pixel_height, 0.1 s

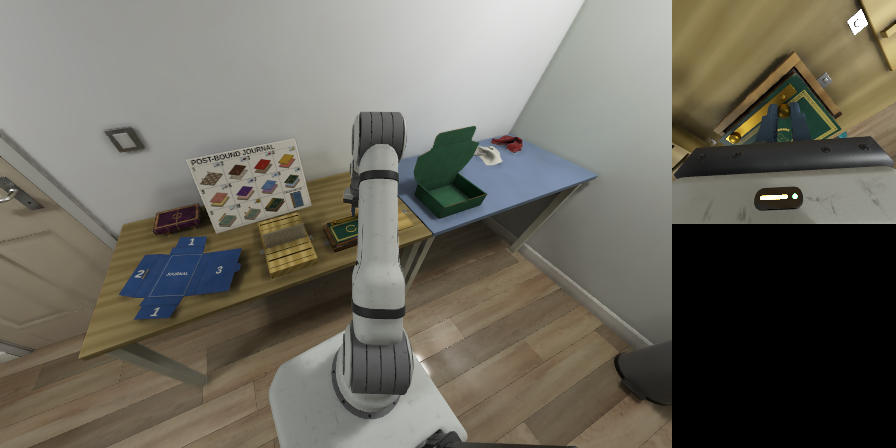R 88 671 696, 0 100 0, 97 0 -25, 15. Base. Camera 758, 0 72 69, 100 0 0

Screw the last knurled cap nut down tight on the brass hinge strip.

R356213086500500500485
